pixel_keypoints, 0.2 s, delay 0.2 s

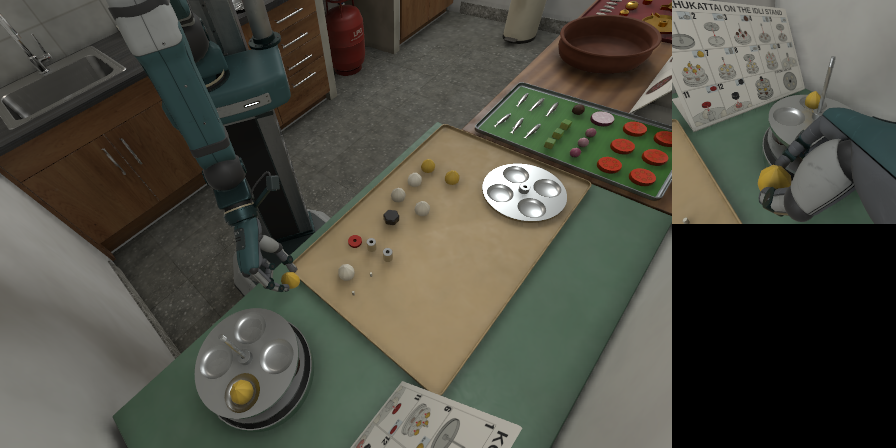R -97 106 679, 66 57 49, -29 79 -54, 15, tips 16 25 124, 16 66 125, 6 44 63. Camera 705, -14 -60 -79

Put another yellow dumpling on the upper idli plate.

R362573431418621423412636434t500508498i501491498m500500500
